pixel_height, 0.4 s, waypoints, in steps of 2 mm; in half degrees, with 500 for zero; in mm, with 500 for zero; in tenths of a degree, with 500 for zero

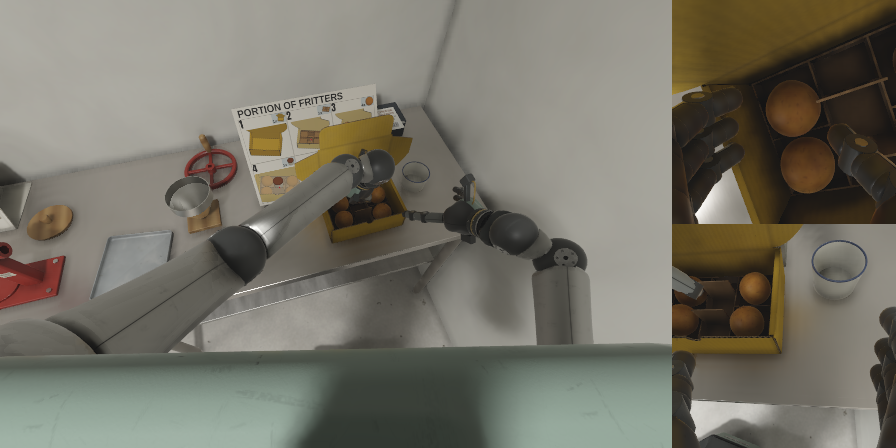R 249 616 415, -31 65 70, 93 5 37, 126, tips 0 -76 145, 23 74 147, 0 74 147, -23 74 147. L 22 698 509, -29 90 33, 92 35 -15, 64, tips 0 41 144, 23 -37 146, 0 -41 146, -23 -37 146. Base. Camera 1615, 0 86 51, 100 0 0

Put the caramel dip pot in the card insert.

R433205500500500500500t500500500 L333192478508535497496t500498500i500499500m500502500r500499500 B500500500
